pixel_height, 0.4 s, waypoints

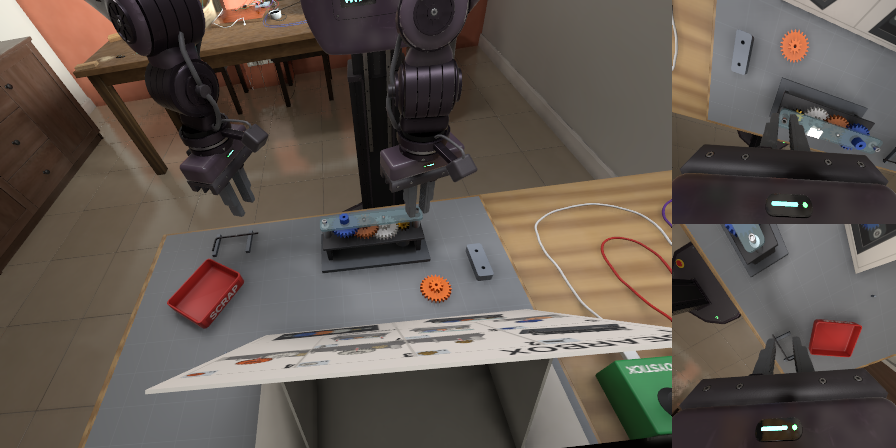R -215 371 399, 0 100 0, -34 0 -94, 24. L 82 410 386, -1 100 0, -96 -1 -28, 14. Base. Camera 523, -10 74 66, 99 14 0

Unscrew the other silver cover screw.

R241201151 L416206113500500500486 B500500500
